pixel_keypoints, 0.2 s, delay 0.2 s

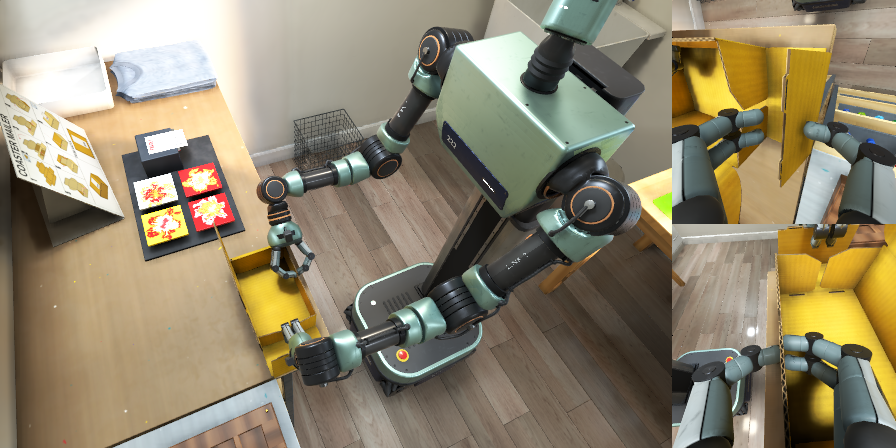R -104 139 1097, 26 96 10, -92 27 -29, 0, tips 0 -9 128, 12 6 129, -12 6 129. L -93 294 982, -25 20 95, 35 93 -10, 39, tips 0 28 129, 12 -28 130, -12 -28 130. Base. Camera 1028, 7 -57 -82

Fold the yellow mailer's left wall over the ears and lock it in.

R447515508463578509457581509t500512492i500490495m500489494 L465692538465714525456683534t500500500i500500500m500500500 B500500500
